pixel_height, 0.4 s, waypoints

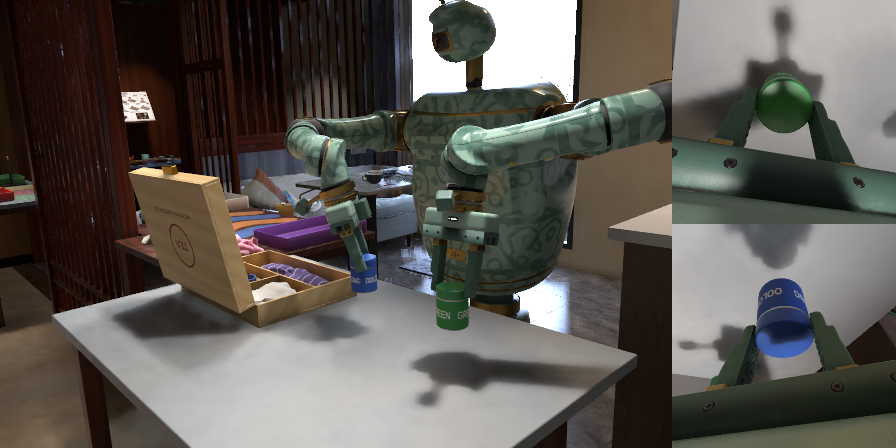R 37 294 1035, 29 96 -6, 20 0 98, 50. L 172 290 849, -16 97 -17, -71 1 70, 50. Base. Camera 437, -1 21 98, 100 5 0

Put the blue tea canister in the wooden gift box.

R339261143500487500490 L456281149500504500490 B500500500
